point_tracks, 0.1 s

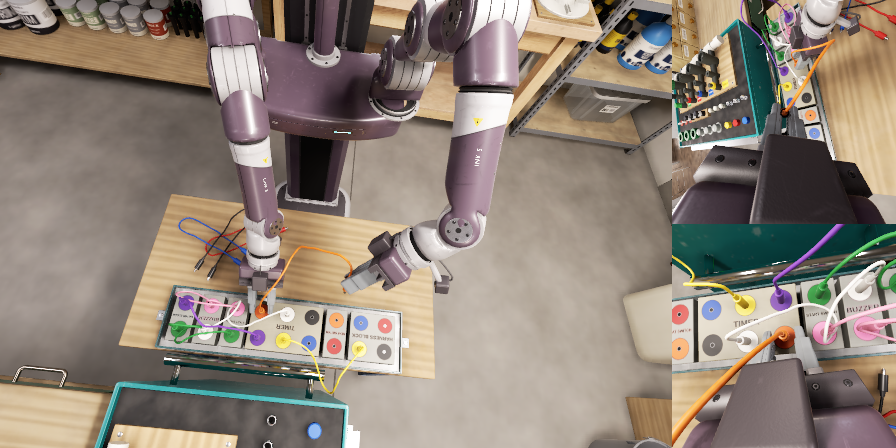R -174 193 785, -12 89 44, -99 -9 -9, 30. L 29 107 613, -70 48 52, 35 -41 84, 11. Base. Camera 873, 11 -41 -90
0: (262.0, 262.2, 0.733)
1: (271.6, 305.9, 0.788)
2: (249.9, 304.4, 0.783)
10: (404.1, 252.6, 0.550)
11: (353.7, 276.4, 0.626)
12: (348.4, 286.0, 0.600)
base: (0.000, 0.000, 0.000)

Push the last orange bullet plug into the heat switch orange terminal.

0: (261.5, 250.0, 0.710)
1: (271.5, 295.8, 0.765)
2: (249.1, 294.3, 0.760)
10: (404.1, 252.6, 0.551)
11: (352.7, 278.1, 0.622)
12: (349.4, 284.2, 0.605)
